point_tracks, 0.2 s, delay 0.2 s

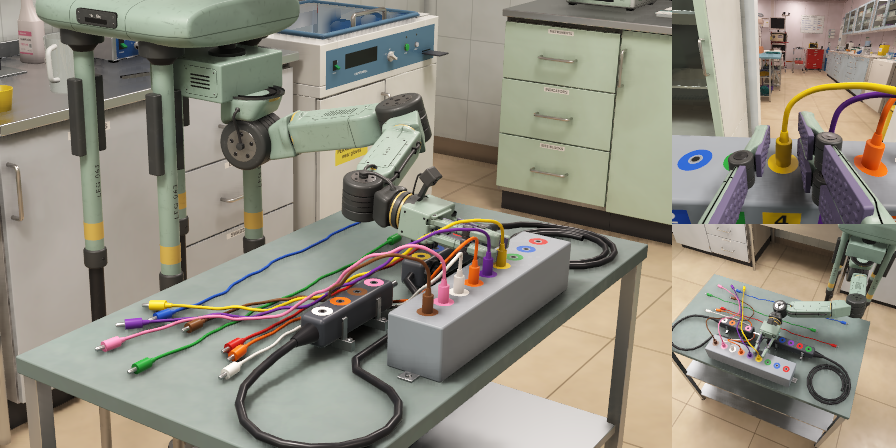R 243 29 1736, 81 31 -50, -57 24 -78, 25. Base. Camera 1576, 1 -94 -33
0: (425.8, 218.0, 1.796)
1: (498.4, 237.8, 1.754)
2: (484.8, 245.3, 1.718)
base: (0.000, 0.000, 0.000)

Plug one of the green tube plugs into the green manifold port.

0: (401.8, 188.2, 1.831)
1: (468.1, 216.5, 1.784)
2: (451.1, 225.4, 1.753)
